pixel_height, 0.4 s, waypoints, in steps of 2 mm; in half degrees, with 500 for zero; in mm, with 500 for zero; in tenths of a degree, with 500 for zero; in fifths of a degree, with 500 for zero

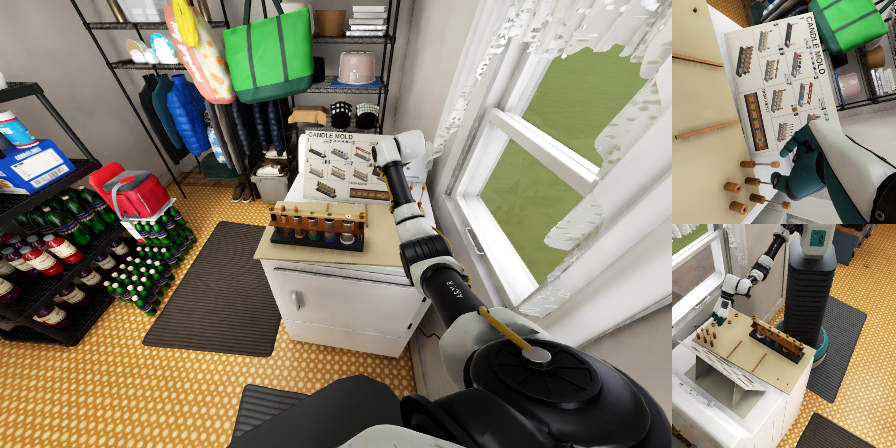R 211 445 705, 38 91 18, -44 0 90, 13, tips 15 27 124, 15 67 126, 6 44 74, -10 40 66, -21 39 59. Base. Head -26 43. Camera 1558, 0 69 73, 100 0 0

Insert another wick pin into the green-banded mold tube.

R425177547509501482500t500500500i500500500m500500500r500500500l500500499
